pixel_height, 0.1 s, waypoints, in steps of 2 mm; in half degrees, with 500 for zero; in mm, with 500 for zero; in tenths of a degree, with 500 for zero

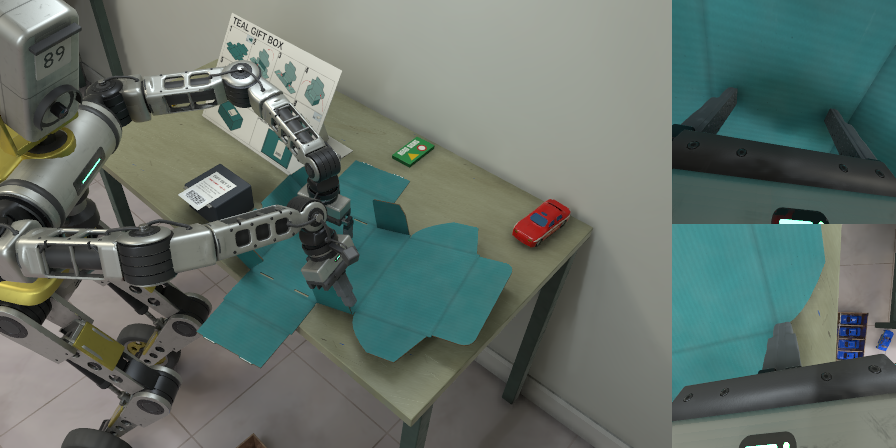R 21 965 752, 38 89 -24, -54 0 -84, 0. L -31 1023 987, 0 100 0, -84 0 53, 109. Base. Camera 1818, 0 71 71, 100 1 0

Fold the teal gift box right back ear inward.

R333283438500500502500 L323239387500500500501 B500500500
